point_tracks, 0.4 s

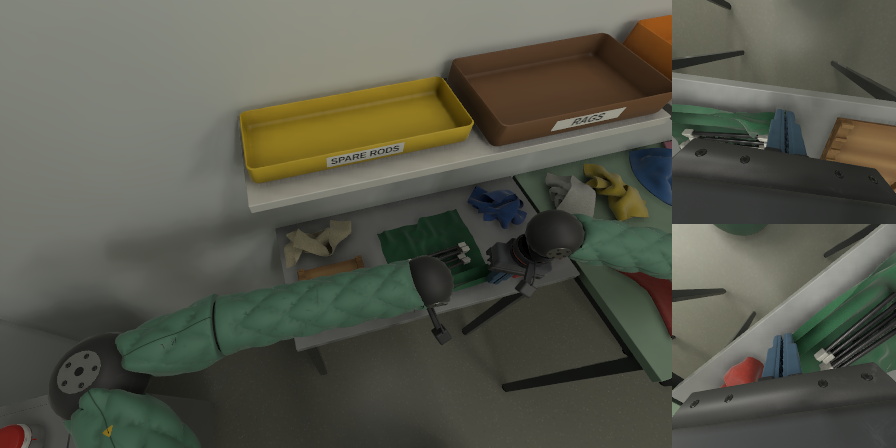R 376 128 746, -9 53 84, -98 -18 1, 2. L 177 184 723, 11 41 90, -99 16 5, 2. Base. Camera 748, -3 -52 -85
0: (523.7, 254.6, 0.645)
1: (498.3, 278.1, 0.746)
2: (489.2, 276.4, 0.747)
10: (418.7, 292.1, 0.615)
11: (407.3, 304.0, 0.724)
12: (416.9, 302.6, 0.723)
base: (0.000, 0.000, 0.000)

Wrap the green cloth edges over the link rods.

0: (527.3, 247.2, 0.641)
1: (497.4, 272.4, 0.741)
2: (489.3, 269.0, 0.742)
10: (417.0, 288.3, 0.611)
11: (408.4, 300.6, 0.720)
12: (416.4, 297.0, 0.720)
